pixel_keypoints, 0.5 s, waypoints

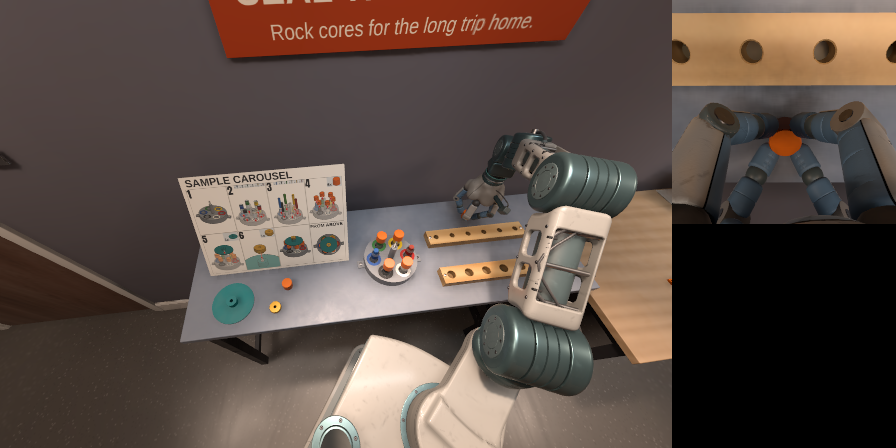R 451 -39 854, 0 57 82, -79 -51 35, 23, tips 0 -20 157, 21 0 156, 0 22 157, -20 0 156. Base. Head 31 55. Camera 714, 0 -57 -82

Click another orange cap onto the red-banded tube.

R620457334608500357600493352t500525486i467500478m500463476r533500478
